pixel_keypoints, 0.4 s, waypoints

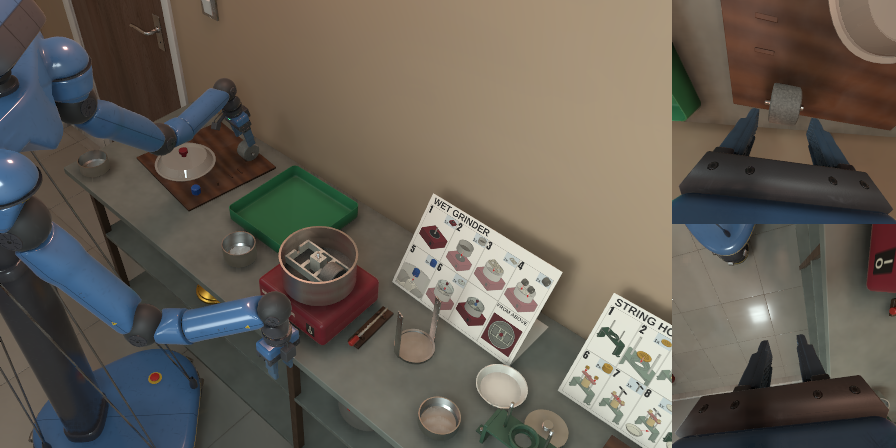R -135 347 1603, 0 72 69, 70 -49 52, 36. L -323 -307 2333, 18 60 78, -64 -53 56, 68. Base. Camera 2278, 0 -72 -69

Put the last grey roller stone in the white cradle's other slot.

R441667500 L399343508406374503413383513 B500500500
